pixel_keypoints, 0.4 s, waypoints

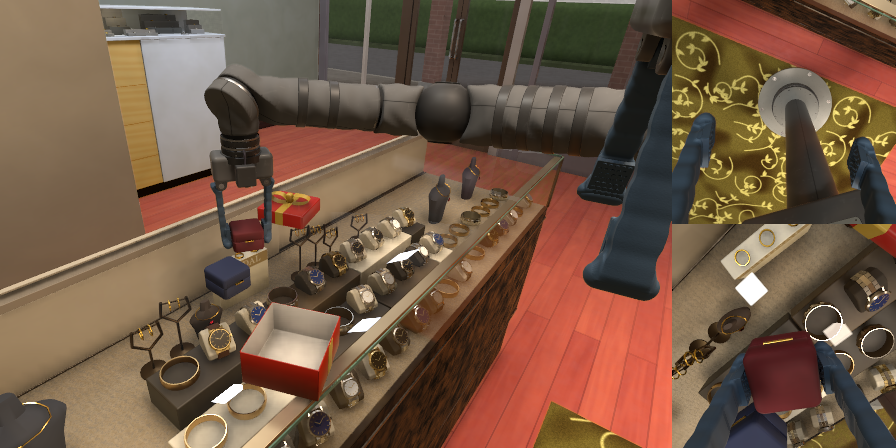R -166 22 768, -4 88 47, 93 -13 33, 54. L 188 0 283, -4 88 47, 44 -41 80, 124. Camera 426, 4 -88 -47

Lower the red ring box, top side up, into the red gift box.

R411394392396503392434490407 L847211500
